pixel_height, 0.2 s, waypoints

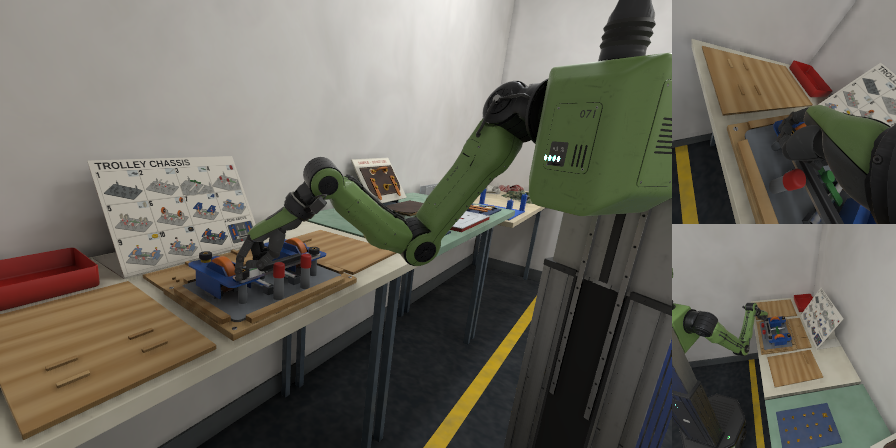R -121 295 686, 1 100 -1, -100 1 2, 0, tips 33 78 94, 33 99 124, 5 40 64, -10 37 59. Base. Camera 383, 2 26 97, 100 -6 0

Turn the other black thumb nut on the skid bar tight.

R266269088502504501500t500501500i498508499m500500500r500500500 B500500500
